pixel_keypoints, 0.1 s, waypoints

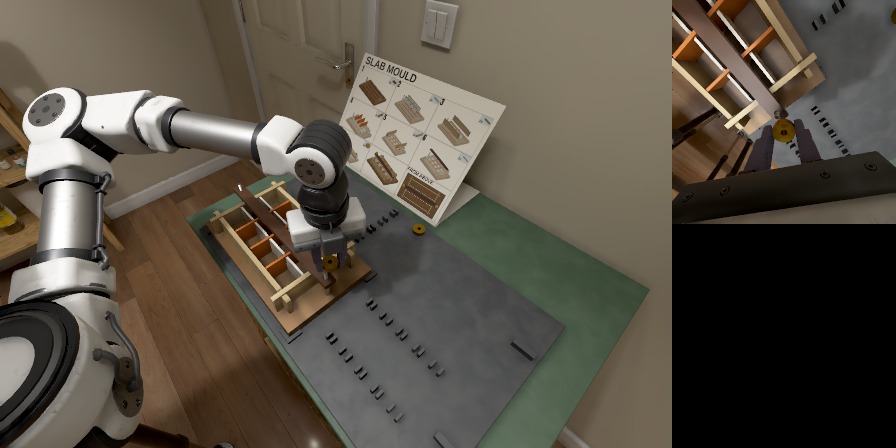R -11 65 546, 4 67 74, 96 -22 15, 29. Base. Camera 596, -4 -67 -74

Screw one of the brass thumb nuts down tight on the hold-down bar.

R481487522480559521491553516 B500500500
